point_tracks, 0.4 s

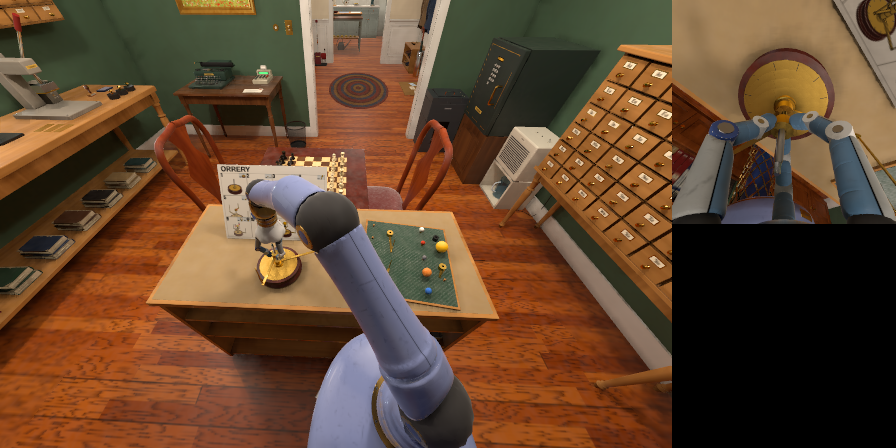R -207 99 770, -3 72 69, 97 -15 19, 18, tips 0 -18 146, 15 7 145, -15 8 146. Base. Camera 739, 0 -68 -74
0: (268.4, 226.9, 0.687)
1: (268.9, 252.7, 0.767)
2: (280.3, 250.8, 0.774)
3: (0.000, -0.018, 0.146)
4: (0.015, 0.007, 0.145)
5: (-0.015, 0.008, 0.146)
base: (0.000, 0.000, 0.000)

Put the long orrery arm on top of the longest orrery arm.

0: (270.5, 232.5, 0.707)
1: (272.9, 256.6, 0.788)
2: (279.7, 255.5, 0.792)
3: (0.000, 0.003, 0.134)
4: (-0.006, -0.007, 0.131)
5: (0.008, -0.010, 0.129)
